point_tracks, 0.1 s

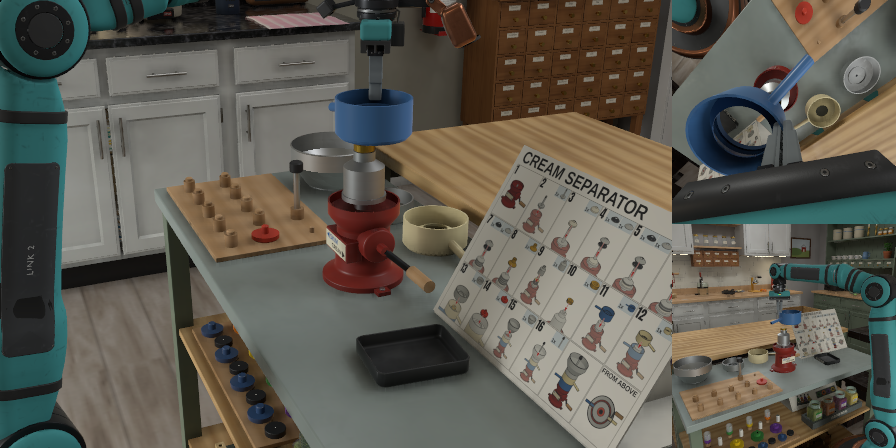R 65 -218 1373, 0 93 38, 7 -37 92, 1. Base. Camera 646, 0 -93 -38
0: (375.7, 16.7, 1.328)
1: (374.3, 92.3, 1.364)
2: (374.7, 89.4, 1.383)
base: (0.000, 0.000, 0.000)

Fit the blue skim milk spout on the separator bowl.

0: (371.5, 40.2, 1.379)
1: (369.6, 112.4, 1.415)
2: (371.2, 109.5, 1.433)
